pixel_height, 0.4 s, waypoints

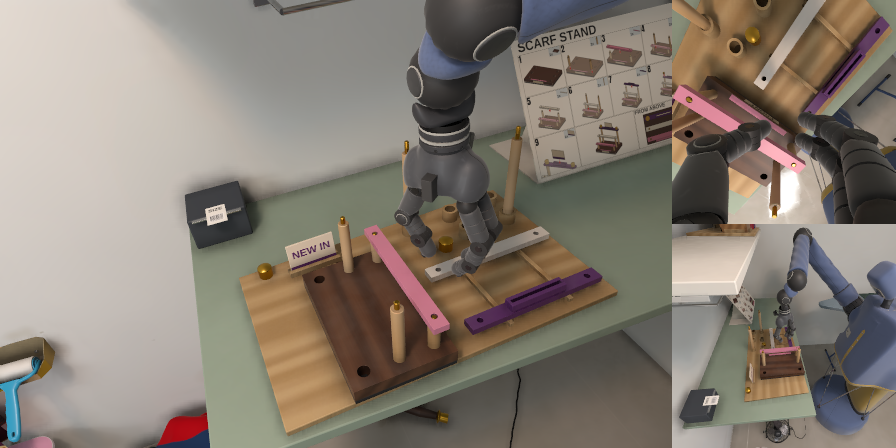R 102 464 500, 3 100 -1, 81 -3 -59, 33, tips 0 -28 177, 15 27 178, -15 27 178. Base. Camera 607, -8 62 78, 99 12 0

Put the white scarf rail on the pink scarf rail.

R485230093501555502501t500500500i500499500m500501500 B500500500
